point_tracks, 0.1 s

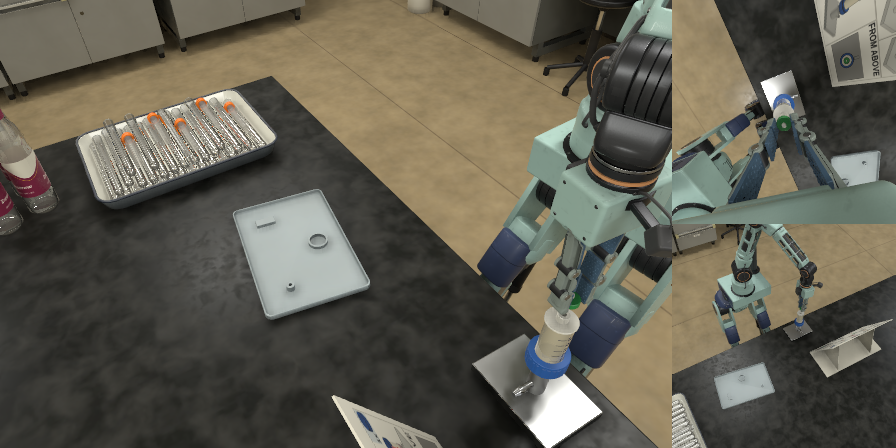R 288 81 640, 6 72 69, -91 32 -27, 24. Base. Camera 763, -5 -72 -69
0: (601.1, 217.7, 0.558)
1: (586.4, 283.6, 0.646)
2: (558.0, 296.4, 0.634)
base: (0.000, 0.000, 0.000)

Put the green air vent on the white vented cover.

0: (601.0, 218.8, 0.559)
1: (583.5, 285.7, 0.646)
2: (560.8, 296.0, 0.636)
